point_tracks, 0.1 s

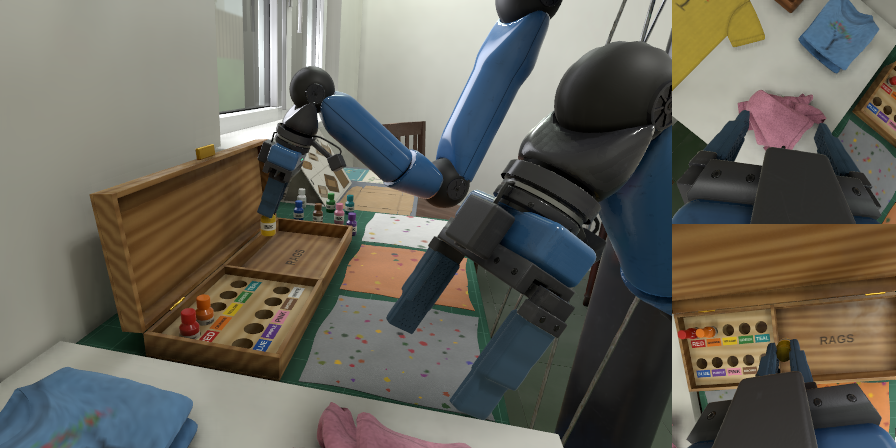R -124 -31 790, -38 86 35, 13 -32 94, 19. L 77 98 330, -54 84 12, -30 -32 90, 94. Base. Camera 391, 4 -94 -33
0: (290.0, 146.2, 0.748)
1: (264.8, 209.2, 0.771)
2: (270.6, 203.1, 0.808)
10: (527.4, 219.3, 0.315)
11: (402.8, 311.9, 0.381)
12: (480.1, 400.9, 0.279)
base: (0.000, 0.000, 0.000)

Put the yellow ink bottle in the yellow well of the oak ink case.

0: (273.7, 150.3, 0.704)
1: (247.8, 216.7, 0.727)
2: (253.1, 211.0, 0.759)
10: (527.7, 219.3, 0.315)
11: (403.0, 311.8, 0.381)
12: (480.4, 400.9, 0.279)
base: (0.000, 0.000, 0.001)
